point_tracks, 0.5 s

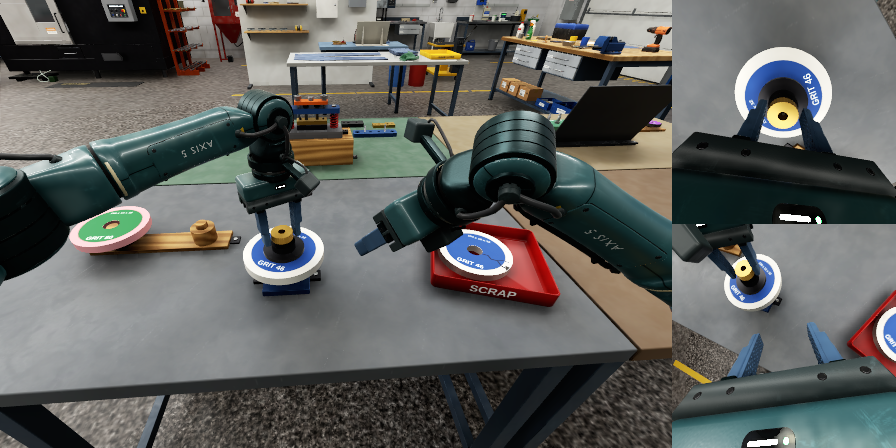R 66 17 436, -40 35 85, 77 -37 51, 62. L -99 16 549, 0 81 59, -85 31 -43, 47. Base. Head -4 36. Camera 1314, 0 -81 -59
0: (438.9, 200.8, 0.334)
1: (360.2, 247.0, 0.414)
2: (400.3, 224.4, 0.457)
10: (272.2, 171.8, 0.478)
11: (262.7, 238.2, 0.535)
12: (297.0, 226.2, 0.564)
base: (0.000, 0.000, 0.000)
head: (-0.073, 0.628)

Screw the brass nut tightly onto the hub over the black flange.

0: (438.8, 200.8, 0.334)
1: (360.1, 247.0, 0.414)
2: (400.2, 224.4, 0.457)
10: (272.4, 171.6, 0.479)
11: (281.0, 243.7, 0.523)
12: (279.6, 221.4, 0.576)
head: (-0.076, 0.627)
